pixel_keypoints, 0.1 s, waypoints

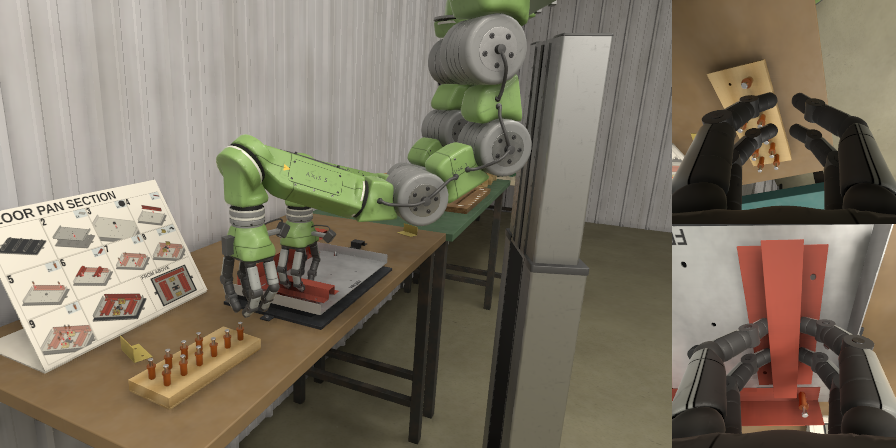R -85 134 1183, -2 96 26, -45 22 -87, 23, tips 18 -19 146, 18 20 146, -18 20 146, -18 -19 146. L -153 143 905, -2 96 27, 71 20 -67, 14, tips 19 15 146, 18 -15 147, -18 -14 146, -18 14 146. Base. Camera 1352, 2 -96 -27

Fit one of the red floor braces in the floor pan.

R463509502465581496459587507t500529485i500459476m500457474r500541475 L412522501420622500408614501t500500501i500500500m500500500r500500500 B500500500
